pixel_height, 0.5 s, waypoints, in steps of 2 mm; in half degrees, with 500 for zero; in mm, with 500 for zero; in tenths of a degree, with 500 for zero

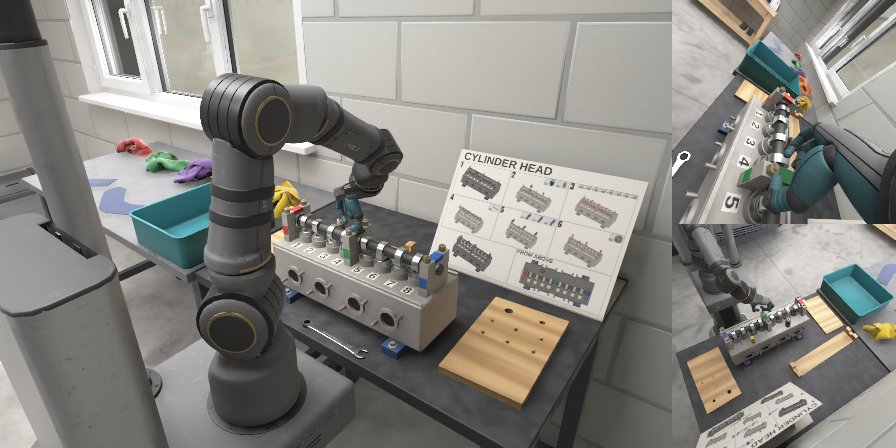R 7 444 880, 0 100 -1, -42 1 91, 16, tips 14 20 91, 14 60 92, 6 36 62. Base. Camera 1433, -2 44 90, 100 5 0

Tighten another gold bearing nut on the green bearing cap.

R349233488500500500491t500505500i501490500m500501499 B500500500
